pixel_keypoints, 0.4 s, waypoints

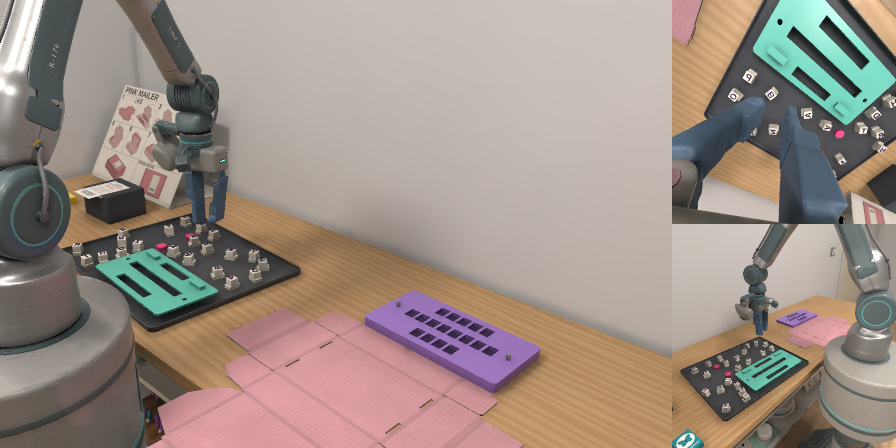R -275 -17 1252, -2 93 37, -90 -18 40, 25. Base. Camera 1371, 2 -92 -38

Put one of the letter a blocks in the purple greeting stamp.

R345449571358526575339525562
